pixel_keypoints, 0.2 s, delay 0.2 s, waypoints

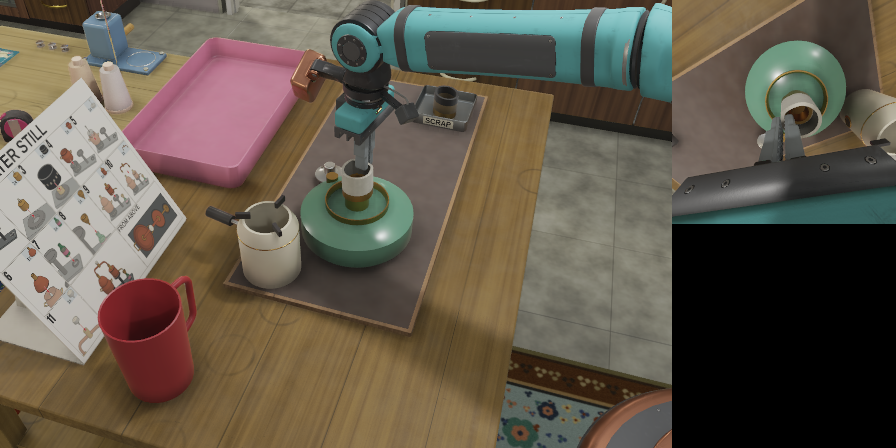R 47 -107 1126, 1 72 69, -52 60 -61, 5. Base. Camera 857, -1 -72 -69

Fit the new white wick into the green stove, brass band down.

R528324509531407510522421507 B501499500
